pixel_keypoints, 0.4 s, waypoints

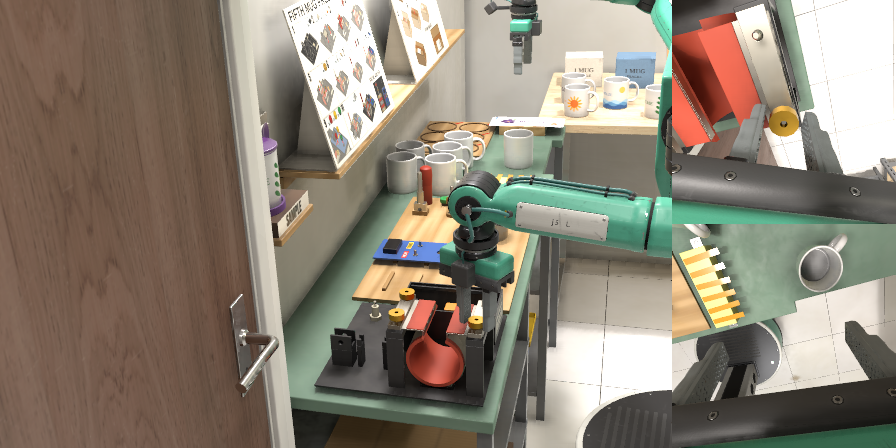R 489 -418 2265, 7 92 39, 38 -39 84, 110. L 226 152 1391, 7 91 40, 72 23 -65, 34. Base. Camera 849, -7 -92 -39

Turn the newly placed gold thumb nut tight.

R685192500679270500689252500 L639540499656638513622643486 B500499500
